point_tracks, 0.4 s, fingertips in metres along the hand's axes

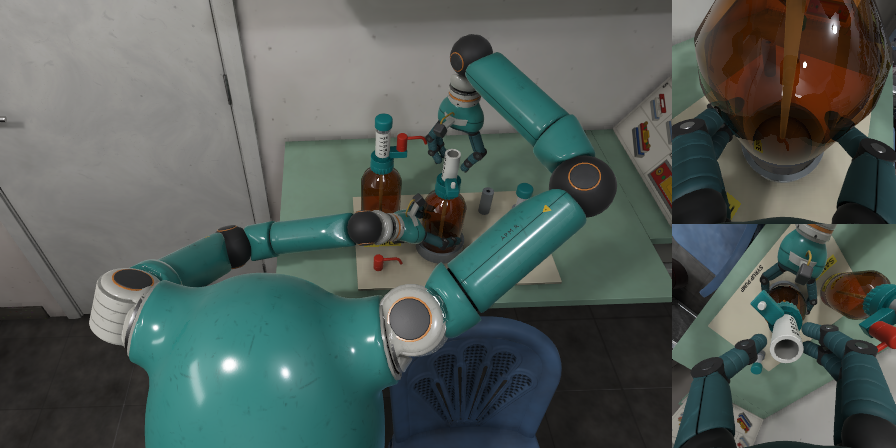R 240 -132 1122, 2 68 73, -78 -45 44, 38, tips 0 -28 145, 12 27 147, -12 27 146. L 243 5 1270, 79 -1 62, 49 62 -61, 87, tips 0 54 145, 12 -50 146, -12 -51 146. Base. Camera 1880, -3 -68 -73
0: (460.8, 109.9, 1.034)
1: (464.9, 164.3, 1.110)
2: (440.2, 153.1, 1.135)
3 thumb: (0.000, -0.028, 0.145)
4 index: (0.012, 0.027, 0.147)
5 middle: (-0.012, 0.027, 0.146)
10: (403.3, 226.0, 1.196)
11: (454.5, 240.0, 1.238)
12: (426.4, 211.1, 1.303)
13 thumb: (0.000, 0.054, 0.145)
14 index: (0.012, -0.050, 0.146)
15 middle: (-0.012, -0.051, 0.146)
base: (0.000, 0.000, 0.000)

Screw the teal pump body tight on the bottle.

0: (460.1, 109.4, 1.036)
1: (465.3, 155.8, 1.128)
2: (438.3, 160.5, 1.120)
4 index: (0.012, 0.028, 0.147)
10: (403.4, 226.0, 1.197)
11: (452.5, 237.9, 1.243)
12: (428.4, 213.1, 1.299)
13 thumb: (0.000, 0.016, 0.141)
14 index: (0.012, -0.021, 0.143)
15 middle: (-0.012, -0.020, 0.143)
